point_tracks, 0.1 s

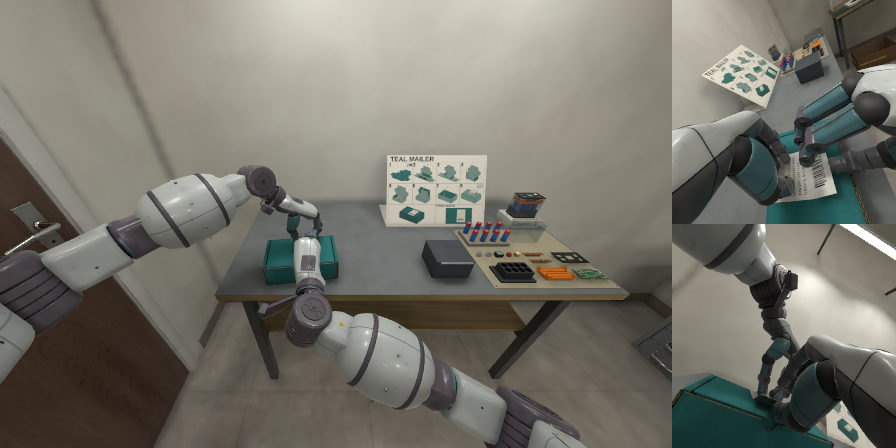R -90 81 678, -9 1 100, 7 -100 2, 25, tips 22 35 152, 30 80 155, 6 81 155. L -101 50 746, -1 83 56, -89 25 -38, 21, tips 21 -37 153, 30 -79 154, 6 -79 154. Base. Head 0 34. Camera 558, 0 -83 -56
0: (303.3, 255.0, 0.558)
1: (304.6, 257.1, 0.677)
2: (305.8, 242.3, 0.678)
3: (0.022, 0.035, 0.152)
4: (0.030, 0.080, 0.155)
5: (0.006, 0.081, 0.155)
10: (302.0, 206.7, 0.679)
11: (298.9, 239.8, 0.738)
12: (310.5, 236.4, 0.754)
13: (0.021, -0.037, 0.153)
14: (0.030, -0.079, 0.154)
15: (0.006, -0.079, 0.154)
base: (0.000, 0.000, 0.000)
head: (-0.001, 0.601)

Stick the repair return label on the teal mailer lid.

0: (303.3, 257.7, 0.551)
1: (304.5, 261.9, 0.669)
2: (305.9, 242.6, 0.671)
3: (0.021, 0.022, 0.154)
4: (0.031, 0.081, 0.155)
10: (301.9, 209.8, 0.684)
11: (298.8, 242.5, 0.743)
12: (310.9, 238.8, 0.760)
13: (0.022, -0.036, 0.154)
head: (-0.004, 0.601)
